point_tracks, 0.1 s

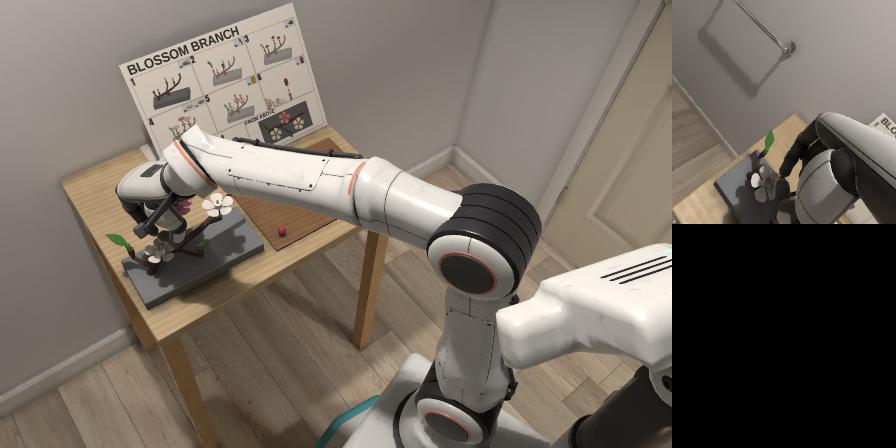R -319 20 1049, -3 61 79, -81 -48 34, 0, tips 24 50 155, 27 77 158, 9 63 92, -15 60 82, -31 59 75. Base. Camera 997, 4 -62 -79
0: (143.9, 190.6, 0.954)
1: (163.2, 236.8, 1.046)
2: (155.4, 231.4, 1.052)
3: (0.024, 0.050, 0.155)
4: (0.027, 0.077, 0.158)
5: (0.009, 0.063, 0.092)
6: (-0.015, 0.060, 0.082)
7: (-0.031, 0.059, 0.075)
base: (0.000, 0.000, 0.000)

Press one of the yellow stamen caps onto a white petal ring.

0: (142.6, 191.9, 0.954)
1: (162.3, 237.9, 1.046)
2: (154.5, 232.6, 1.052)
3: (0.025, 0.055, 0.153)
4: (0.027, 0.072, 0.155)
7: (-0.031, 0.059, 0.074)
